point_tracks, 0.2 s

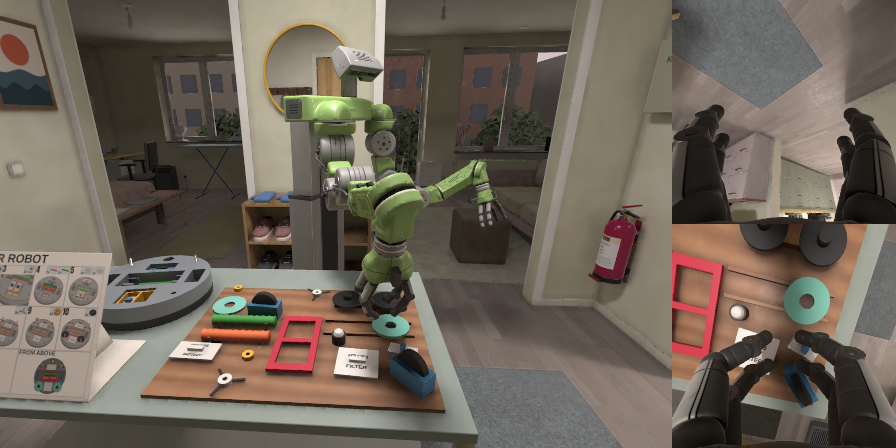R 97 171 687, -1 84 55, 98 -10 17, 23, tips 19 -20 147, 18 20 147, -18 20 146, -18 -20 147. L 732 -13 1520, 30 95 -3, 74 -22 63, 126, tips 18 74 147, 18 -74 147, -18 -74 147, -18 74 147. Base. Camera 506, -1 -95 -31
0: (386.9, 260.1, 0.621)
1: (371.4, 306.0, 0.683)
2: (391.2, 303.2, 0.690)
3: (0.019, -0.020, 0.147)
4: (0.018, 0.020, 0.147)
5: (-0.018, 0.020, 0.146)
6: (-0.018, -0.020, 0.147)
10: (484.7, 195.6, 1.523)
11: (499.6, 216.9, 1.566)
12: (485.8, 223.6, 1.473)
13: (0.018, 0.074, 0.147)
14: (0.018, -0.074, 0.147)
15: (-0.018, -0.074, 0.147)
16: (-0.018, 0.074, 0.147)
base: (0.000, 0.000, 0.000)

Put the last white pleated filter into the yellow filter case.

0: (391.8, 262.7, 0.618)
1: (378.8, 305.4, 0.689)
2: (399.5, 305.3, 0.686)
3: (0.019, -0.019, 0.147)
4: (0.018, 0.019, 0.147)
5: (-0.018, 0.019, 0.146)
10: (484.7, 195.6, 1.523)
11: (499.6, 216.9, 1.566)
12: (485.8, 223.7, 1.474)
